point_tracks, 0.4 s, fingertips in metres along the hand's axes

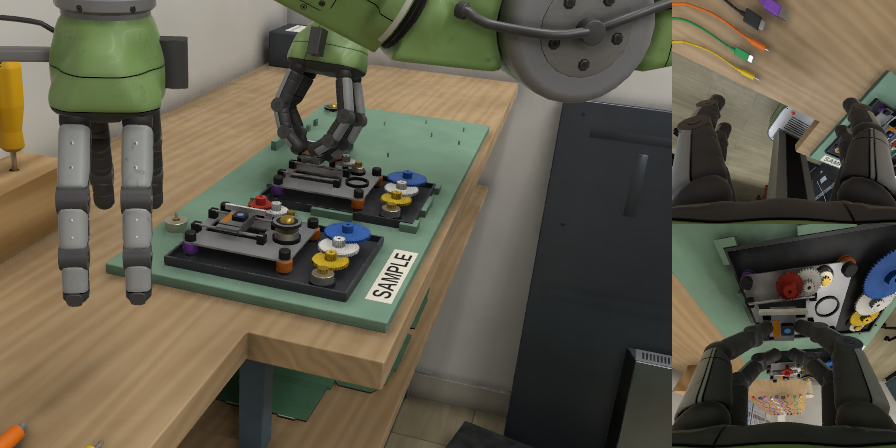R -29 -95 964, -19 98 8, 92 21 -34, 22, tips 18 -19 146, 18 19 147, -18 12 145, -18 -12 145. L -150 6 546, -6 91 40, -15 -40 90, 126, tips 18 74 147, 18 -74 147, -18 -74 147, -18 74 147. Base. Camera 374, 6 -92 -40
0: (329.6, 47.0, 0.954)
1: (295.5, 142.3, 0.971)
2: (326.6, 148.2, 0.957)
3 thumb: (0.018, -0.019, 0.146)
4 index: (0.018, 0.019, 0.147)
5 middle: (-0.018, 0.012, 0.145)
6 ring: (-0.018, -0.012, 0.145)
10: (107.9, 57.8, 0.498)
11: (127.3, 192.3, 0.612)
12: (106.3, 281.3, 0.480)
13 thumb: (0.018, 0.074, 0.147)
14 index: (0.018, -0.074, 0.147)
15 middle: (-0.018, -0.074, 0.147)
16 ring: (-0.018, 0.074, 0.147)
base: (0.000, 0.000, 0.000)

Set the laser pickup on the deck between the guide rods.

0: (326.1, 53.6, 0.957)
1: (300.3, 150.4, 0.969)
2: (321.1, 153.7, 0.962)
3 thumb: (0.018, -0.016, 0.145)
4 index: (0.018, 0.014, 0.145)
5 middle: (-0.018, 0.011, 0.145)
6 ring: (-0.018, -0.011, 0.145)
10: (108.5, 57.5, 0.498)
11: (127.8, 192.1, 0.612)
12: (106.9, 281.0, 0.480)
